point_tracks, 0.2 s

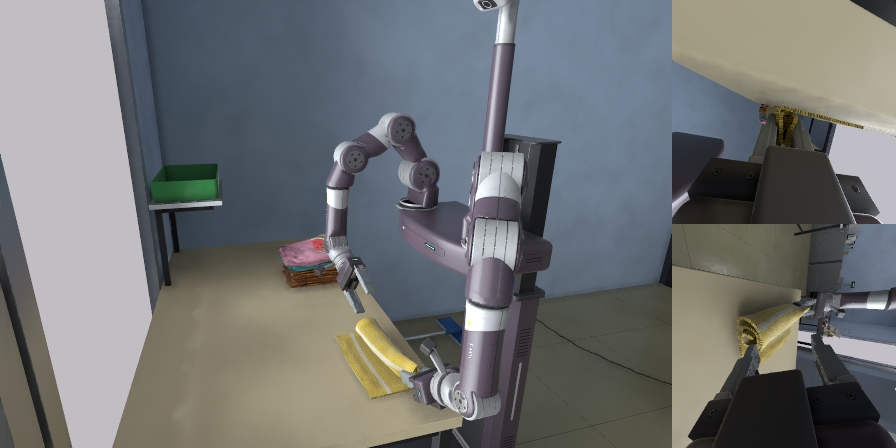R 79 210 1139, 36 66 -66, 31 -75 -59, 74. L 174 345 934, -34 16 93, -91 19 -37, 23. Base. Camera 639, 0 -95 -30
0: (346.9, 266.9, 1.217)
1: (357.5, 309.1, 1.166)
2: (369.3, 287.5, 1.111)
10: (441.7, 384.8, 0.823)
11: (403.0, 377.1, 0.926)
12: (418.8, 370.9, 0.942)
base: (0.000, 0.000, 0.000)

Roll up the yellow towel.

0: (347.2, 266.7, 1.218)
1: (351.2, 309.1, 1.155)
2: (376.0, 287.2, 1.124)
10: (441.7, 384.8, 0.823)
11: (403.4, 376.9, 0.927)
12: (418.4, 371.0, 0.942)
